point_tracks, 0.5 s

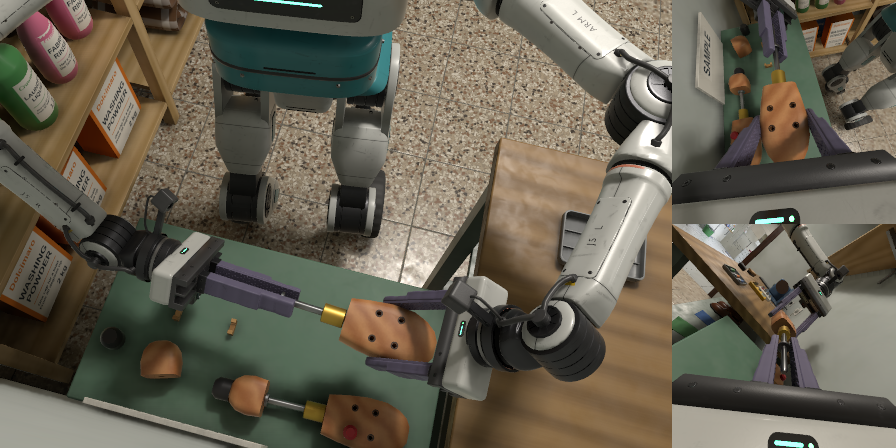R -65 103 776, 95 30 -8, -19 37 -91, 19. L 67 144 767, -59 12 80, 30 -88 36, 73. Base. Camera 907, 4 -37 -93
0: (202.7, 272.4, 0.785)
1: (290.3, 292.8, 0.794)
2: (282.5, 307.1, 0.758)
10: (453.8, 334.9, 0.670)
11: (395.1, 299.3, 0.783)
12: (375.9, 366.1, 0.750)
base: (0.000, 0.000, 0.000)

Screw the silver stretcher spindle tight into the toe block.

0: (202.4, 272.1, 0.785)
1: (290.2, 293.9, 0.800)
2: (281.9, 305.7, 0.752)
10: (454.1, 334.7, 0.670)
11: (394.3, 302.6, 0.781)
12: (377.1, 362.2, 0.751)
